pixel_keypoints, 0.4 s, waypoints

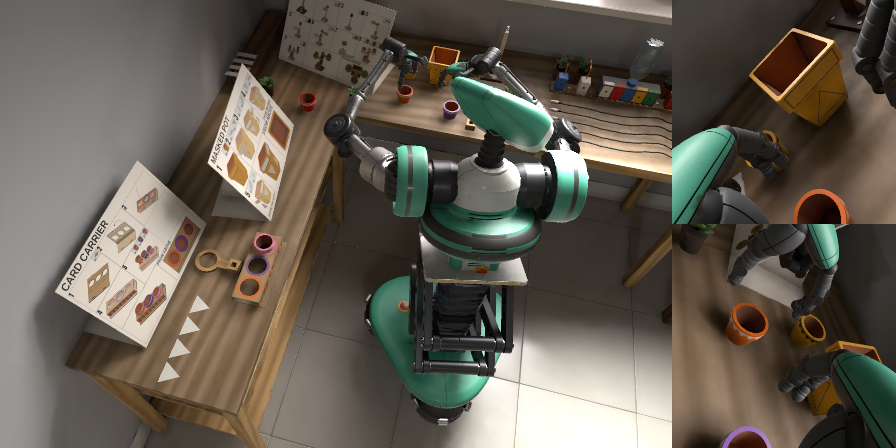R 402 -459 1846, 2 55 83, -60 -66 45, 79, tips 15 0 125, 24 94 125, 7 94 125, -10 40 66, -21 40 59. L 251 -520 1898, 0 56 83, -51 71 -48, 79, tips 15 0 125, 24 -94 125, 6 -93 125, -10 -41 66, -22 -40 59. Base. Camera 2153, 0 -56 -83

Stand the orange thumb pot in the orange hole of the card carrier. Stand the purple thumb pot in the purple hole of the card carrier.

R620285532623335531604313530t500500499i500500500m500500500l500500500 L572261529563311529573290526t500500500i500500500m500501500r500500500l500500499 B500500500
